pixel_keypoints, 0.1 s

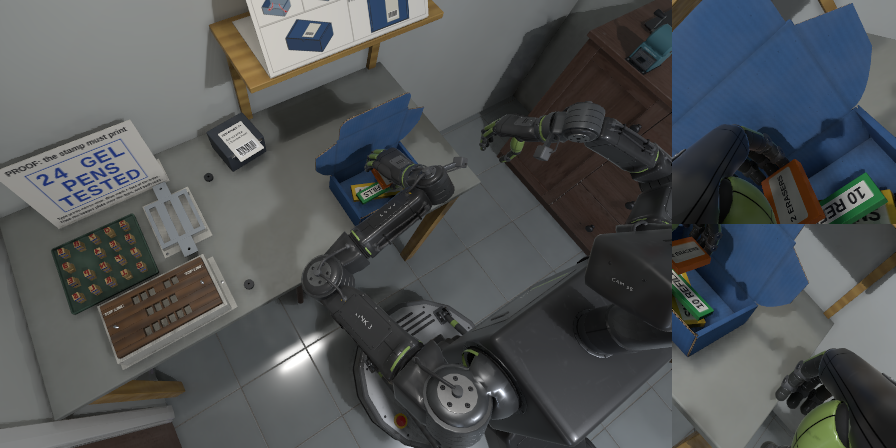R 409 -187 951, -5 40 91, -72 -65 24, 40, tips 15 19 125, 21 74 126, 4 74 126, -12 75 122, -28 77 110. L 131 -130 960, -16 24 96, 50 86 -13, 55, tips 15 -12 124, 21 -82 126, 4 -82 125, -12 -82 121, -28 -78 109. Base. Camera 1668, 6 -40 -91

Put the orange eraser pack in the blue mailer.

R679346500665401501648382499t500499500i500500500l500500500 L565396503556439504545410502t500477496i500512499m499508499r500503500l500500500 B500500500
